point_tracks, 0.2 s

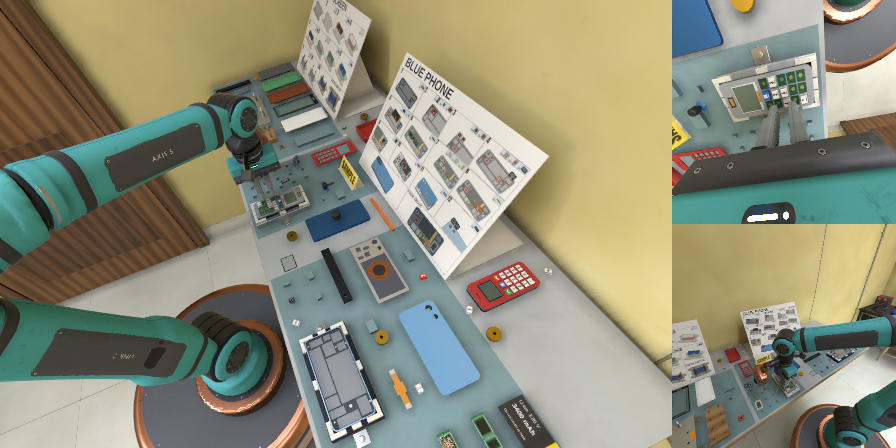R -176 -80 860, 16 62 77, -92 38 -12, 14. Camera 646, -15 -61 -77
0: (249.2, 154.7, 0.767)
1: (272.0, 188.9, 0.862)
2: (259.4, 193.8, 0.858)

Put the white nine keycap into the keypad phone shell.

0: (258.0, 128.7, 0.759)
1: (282.2, 167.3, 0.848)
2: (269.2, 173.9, 0.841)
